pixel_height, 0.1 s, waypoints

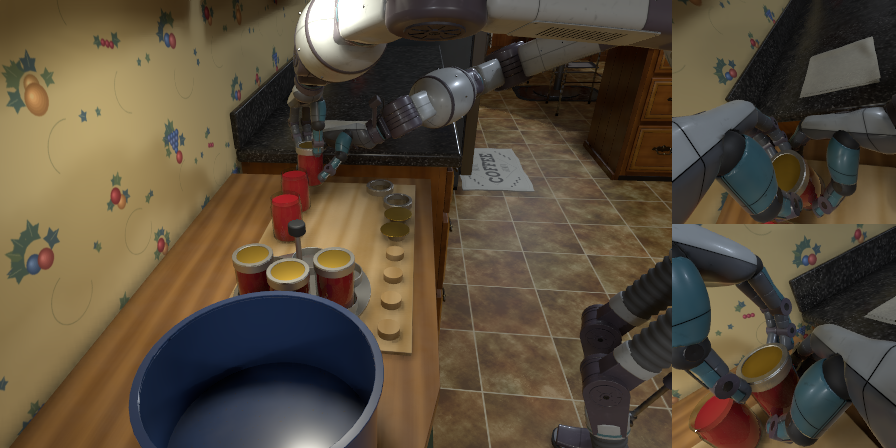R -74 482 1111, -60 59 -53, -66 1 76, 58, tips 21 19 153, 29 98 155, 5 97 154. L -79 412 1110, -1 100 -2, 45 -1 -89, 59, tips 21 -17 153, 34 -97 155, 9 -96 154. Base. Camera 551, -2 50 87, 100 4 0

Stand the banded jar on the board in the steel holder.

R313170068500500500486t501531493i500479497m501488497 L309142140503583498485t502469494i498515498m500515496 B500500500
